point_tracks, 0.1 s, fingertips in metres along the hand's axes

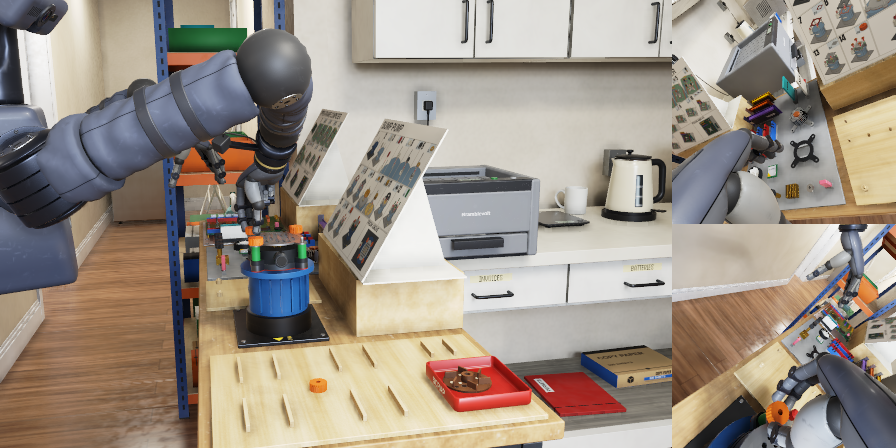R -158 4 1249, -1 97 23, -49 -20 85, 18, tips 14 29 124, 24 62 125, 6 62 125, -10 41 57, -22 41 52. L -318 -99 1526, 1 98 20, -85 11 -52, 96, tips 15 12 123, 21 -106 124, 4 -106 125, -13 -107 122, -28 -104 102. Base. Camera 446, -1 -98 -20
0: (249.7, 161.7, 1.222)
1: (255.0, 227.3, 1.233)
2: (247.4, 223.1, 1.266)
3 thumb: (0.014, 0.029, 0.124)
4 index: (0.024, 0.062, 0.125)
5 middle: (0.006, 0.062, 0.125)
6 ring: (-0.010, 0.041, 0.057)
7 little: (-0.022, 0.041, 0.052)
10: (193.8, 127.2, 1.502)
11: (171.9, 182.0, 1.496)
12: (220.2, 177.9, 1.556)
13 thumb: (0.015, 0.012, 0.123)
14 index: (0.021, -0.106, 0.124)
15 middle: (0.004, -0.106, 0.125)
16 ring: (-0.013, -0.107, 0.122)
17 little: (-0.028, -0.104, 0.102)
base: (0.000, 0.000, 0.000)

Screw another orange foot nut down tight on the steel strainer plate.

0: (248.0, 161.7, 1.221)
1: (251.4, 226.6, 1.238)
2: (249.8, 223.7, 1.261)
3 thumb: (0.016, 0.040, 0.121)
4 index: (0.023, 0.058, 0.124)
5 middle: (0.006, 0.057, 0.123)
6 ring: (-0.010, 0.042, 0.056)
7 little: (-0.021, 0.041, 0.051)
10: (193.6, 127.3, 1.503)
11: (171.8, 182.1, 1.497)
12: (220.0, 177.9, 1.557)
